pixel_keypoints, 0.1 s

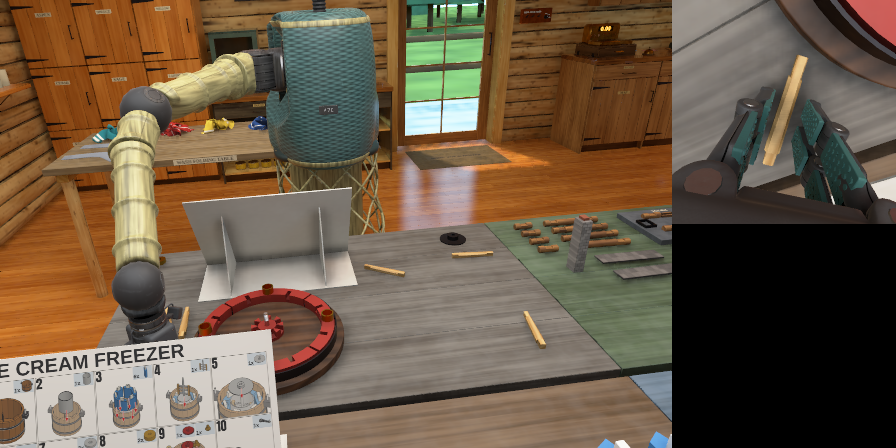R -335 318 937, 5 90 43, 82 20 -53, 30. Base. Camera 696, -5 -90 -43

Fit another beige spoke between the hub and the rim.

R317669503 B500500500
